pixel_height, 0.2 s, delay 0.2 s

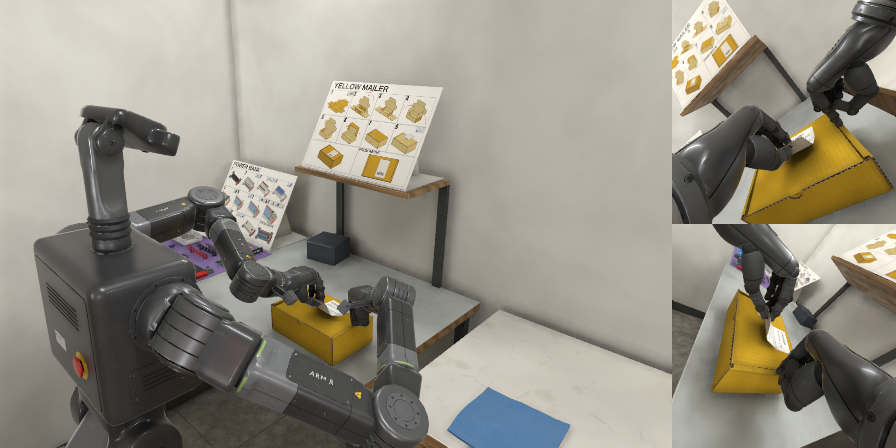R 47 631 1036, -11 95 30, -35 -33 88, 0, tips 21 44 81, 17 48 125, 6 44 74, -10 40 67, -22 39 60. L -46 596 1076, 35 87 36, -61 50 -62, 0, tips 14 -42 124, 21 -52 125, 4 -54 125, -12 -49 121, -27 -50 110. Base. Camera 720, 0 34 94, 100 0 0

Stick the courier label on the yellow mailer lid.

R354325078498500500500t501499501i499499500m500500500r500500500l500500500 L318303115486500514501t500501500i500499500m500499500r500499500l500499500 B500500500
